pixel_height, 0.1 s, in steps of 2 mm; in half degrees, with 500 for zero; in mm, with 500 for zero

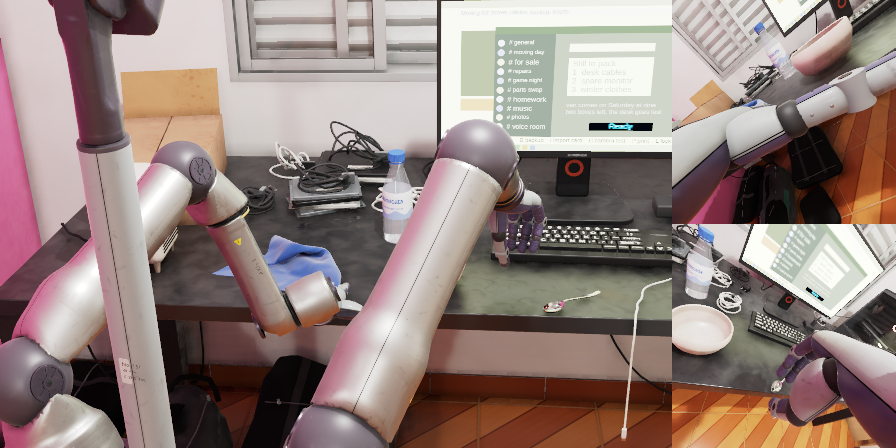R 261 769 1464, 4 100 6, 53 -7 84, 32, tips 17 27 137, 25 76 138, 5 76 138, -14 77 133. L -44 956 1503, 2 97 25, -5 25 -97, 106, tips 135 -2 36, 34 -160 104, 6 -162 118, -22 -160 106. Camera 1675, -2 43 90, 100 5 0

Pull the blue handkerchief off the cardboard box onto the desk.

R509250453500500500501t500500500i500501500r500500500 L334335362498501500500t499503503i499503503m500509508r501505505
